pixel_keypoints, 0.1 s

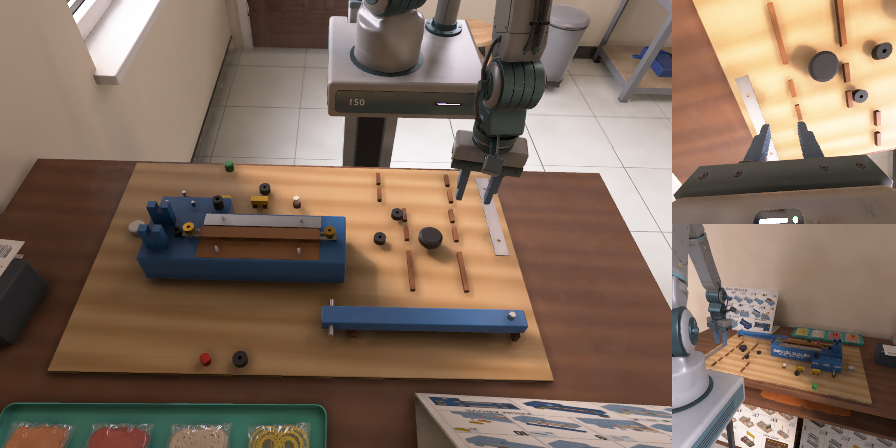R 248 -53 789, 0 64 77, -98 -16 13, 38. Base. Camera 646, 3 -63 -77

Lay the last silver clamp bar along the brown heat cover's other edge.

R678380517672458520641455512 B500500500
